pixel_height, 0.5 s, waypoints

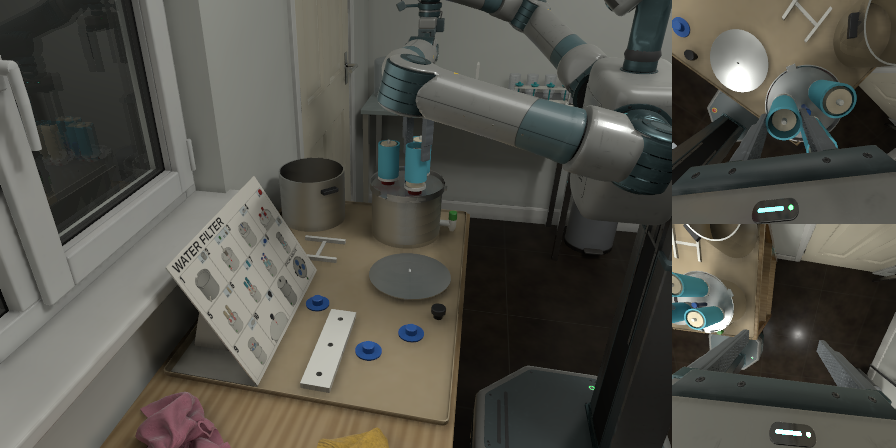R 268 386 1659, 0 100 0, 25 0 97, 128. L 199 516 1323, 0 100 0, -55 0 83, 58. Base. Camera 790, -1 48 88, 100 3 0

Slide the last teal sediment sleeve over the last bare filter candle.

R425072404500500500500 L415157259500500500490 B500500500
